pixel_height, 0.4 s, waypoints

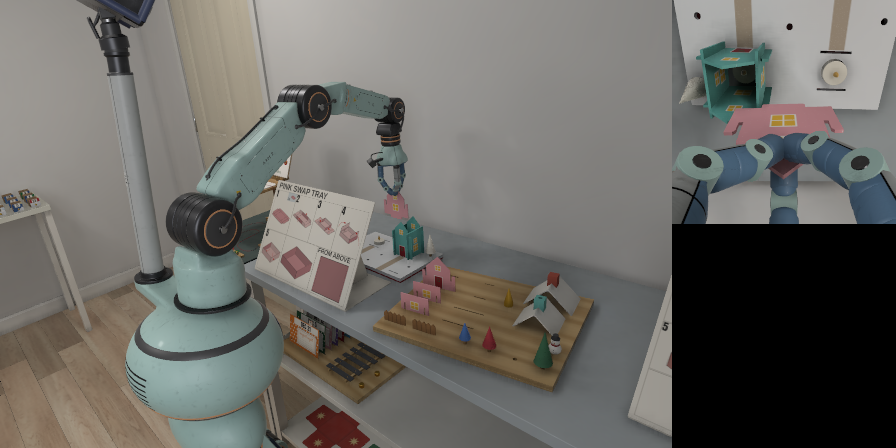R 132 488 1430, 1 100 1, -22 0 98, 0, tips 0 -7 146, 6 3 146, -9 5 146. Base. Camera 701, -4 38 93, 99 10 0

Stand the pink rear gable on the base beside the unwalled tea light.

R383199162501505500501t500510495i487493492m514492492 B500500500
